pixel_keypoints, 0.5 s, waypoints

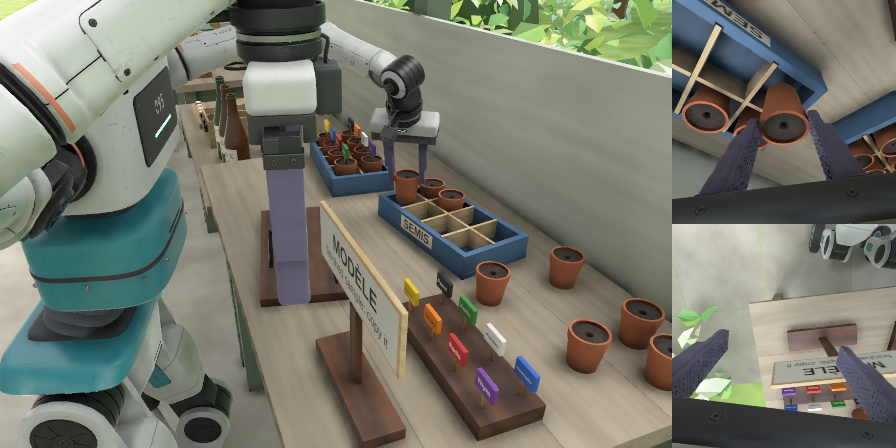R -39 17 463, 2 87 49, -8 -48 87, 128. L 156 -108 1120, 14 61 78, -95 -13 27, 56. Base. Camera 563, -2 -87 -49

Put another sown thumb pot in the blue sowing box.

R448335499 L567390516555445514584450516 B500500500
